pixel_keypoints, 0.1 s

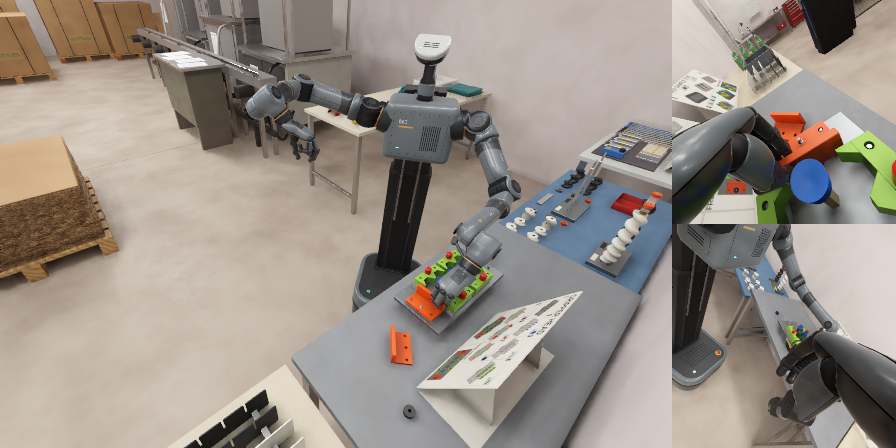R -111 -239 1108, -2 80 60, 99 12 -12, 30, tips 17 24 124, 26 70 125, 6 70 124, -13 41 66. L 325 241 997, -13 76 64, 76 -33 56, 6, tips 17 -34 124, 24 -56 125, 6 -56 124, -14 -43 56. Base. Camera 898, 2 -79 -61

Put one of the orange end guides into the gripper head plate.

R466347500t500500500i501500500m500500500r500500500 L614574500602610497599613502t505469487i498519491m500514492r500500500 B500500500
